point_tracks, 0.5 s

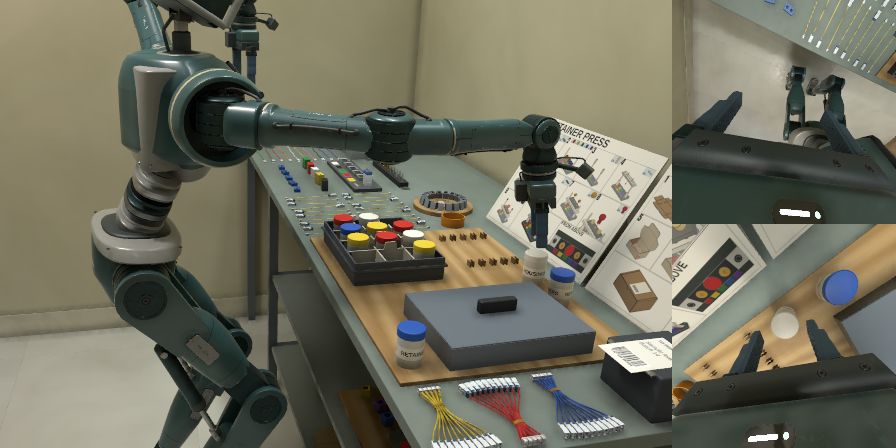R 403 23 1335, 10 94 32, -13 33 -93, 61. L -236 -375 1726, -4 94 34, 41 32 -85, 110. Base. Camera 566, 4 -94 -34
0: (538.1, 176.2, 1.296)
1: (535.2, 227.6, 1.372)
2: (541.2, 241.8, 1.297)
10: (242.7, 28.2, 1.685)
11: (250.7, 80.4, 1.670)
12: (235.8, 73.4, 1.781)
base: (0.000, 0.000, 0.000)

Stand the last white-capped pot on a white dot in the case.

0: (535.8, 193.5, 1.311)
1: (532.9, 243.8, 1.386)
2: (538.8, 258.4, 1.311)
10: (242.7, 28.2, 1.685)
11: (250.7, 80.4, 1.670)
12: (235.9, 73.4, 1.781)
